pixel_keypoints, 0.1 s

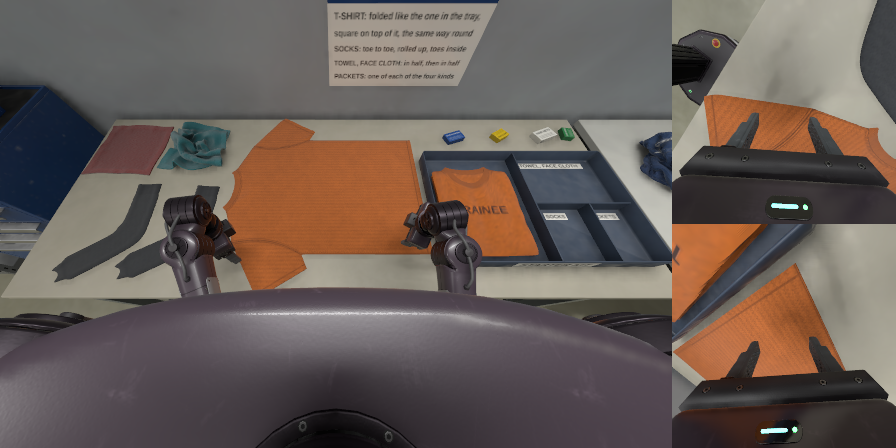R 222 20 666, -1 15 99, -43 89 -14, 71. L -303 71 643, -1 45 89, -59 -72 36, 71. Base. Head 0 63. Camera 676, 0 -45 -89

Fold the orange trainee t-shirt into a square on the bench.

R594500498581490497572529498 L376512495391522494401556497 B500500500 E500500
